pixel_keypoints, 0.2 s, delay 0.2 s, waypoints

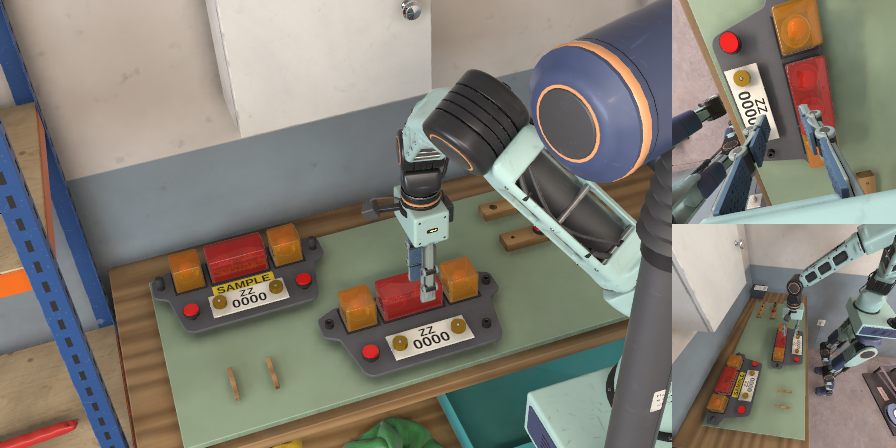R 148 97 1506, 7 76 65, -30 -60 74, 43. Base. Camera 1187, -8 -76 -64

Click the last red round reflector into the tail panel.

R622462532629557530615524530 B500500500
